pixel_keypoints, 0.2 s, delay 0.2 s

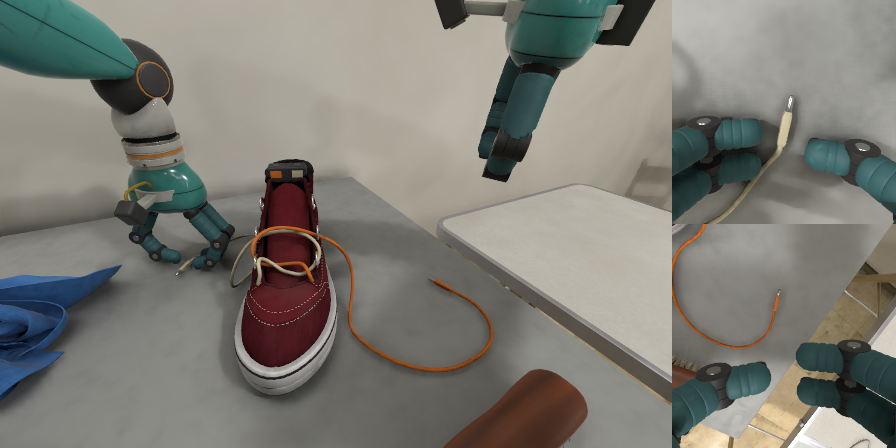R 147 -53 274, -2 76 65, 46 -57 68, 14, tips 0 -16 129, 12 15 131, -12 15 130. L -208 55 421, 0 87 50, -100 -3 5, 24, tips 0 21 129, 12 -20 130, -12 -21 131. Base. Head -12 30. Camera 1059, 0 -86 -50

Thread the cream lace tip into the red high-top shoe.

R722173500655423506658403495t500500500i500500500m500499500 L330440500342557499366558501t500496500i500505500m500506500 B500500500
